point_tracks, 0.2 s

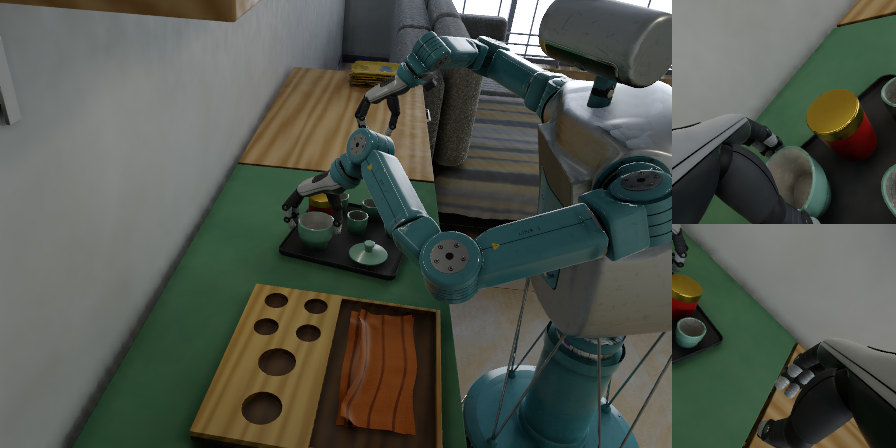R 102 -233 1360, -6 85 53, -99 -10 5, 39, tips 15 20 125, 21 74 125, 4 74 125. L -43 0 1148, -6 85 53, 96 20 -22, 78, tips 15 0 125, 21 -92 125, 4 -94 126. Base. Camera 659, 6 -85 -52
0: (381.4, 80.9, 1.297)
1: (388.3, 129.8, 1.359)
2: (364.4, 127.5, 1.362)
3: (0.015, 0.020, 0.125)
4: (0.021, 0.074, 0.125)
5: (0.004, 0.074, 0.125)
10: (316.6, 171.4, 1.085)
11: (336.7, 227.8, 1.137)
12: (292.3, 218.4, 1.159)
13: (0.015, 0.000, 0.125)
14: (0.021, -0.092, 0.125)
15: (0.004, -0.094, 0.126)
base: (0.000, 0.000, 0.000)

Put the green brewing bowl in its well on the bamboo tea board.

0: (381.3, 80.8, 1.297)
1: (388.1, 129.8, 1.358)
2: (364.3, 127.5, 1.362)
4: (0.021, 0.073, 0.125)
10: (316.6, 171.3, 1.085)
11: (335.2, 227.4, 1.138)
12: (293.8, 218.7, 1.158)
13: (0.015, -0.003, 0.125)
14: (0.021, -0.087, 0.125)
15: (0.004, -0.089, 0.126)
